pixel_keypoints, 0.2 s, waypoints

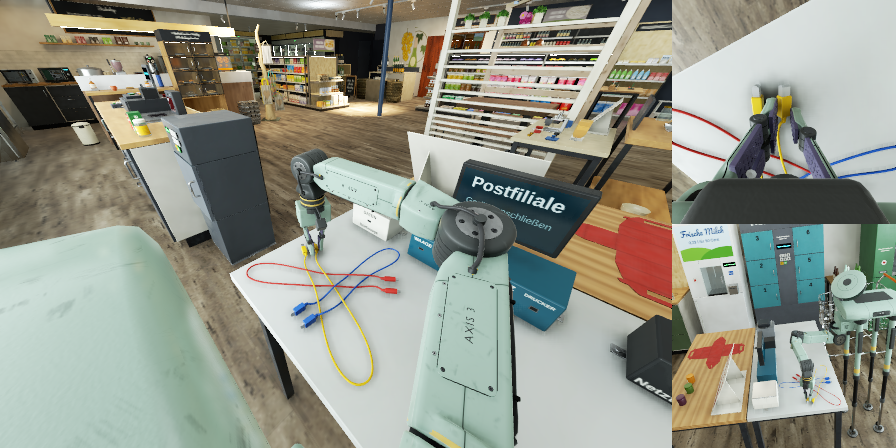R -60 63 687, 0 81 59, 94 -20 27, 16. Base. Camera 476, 0 -82 -58

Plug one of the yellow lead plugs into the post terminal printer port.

R477482506475533507484530503 B500500500
